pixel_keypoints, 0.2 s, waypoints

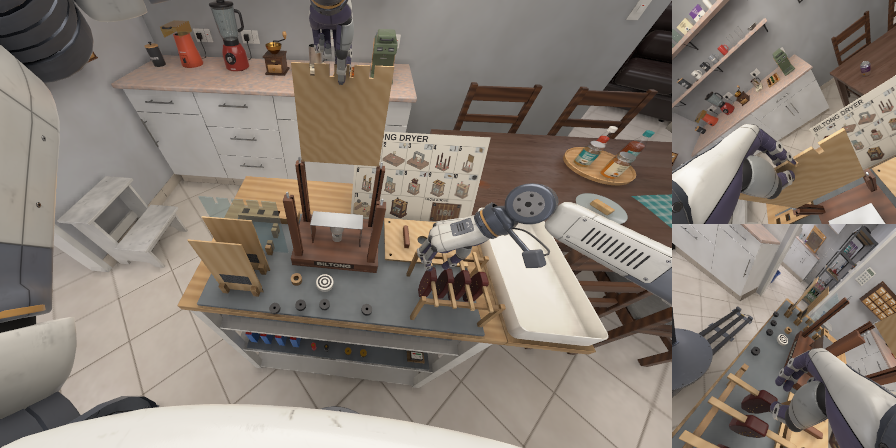R 237 93 585, 0 65 76, -99 -8 7, 22, tips 15 28 124, 24 65 125, 6 65 125, -10 40 66, -22 39 60. L 11 -302 509, 3 64 77, -5 77 -64, 0, tips 15 -39 124, 25 -52 126, 7 -53 125, -9 -35 64, -21 -41 53. Base. Head 6 50. Camera 691, 0 -65 -76

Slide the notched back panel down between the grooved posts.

R618510500t500501499i500499500m500500500r500500500l500500499 L504160501t502479491i497510496m499509495r500500500l500500500 B500500500
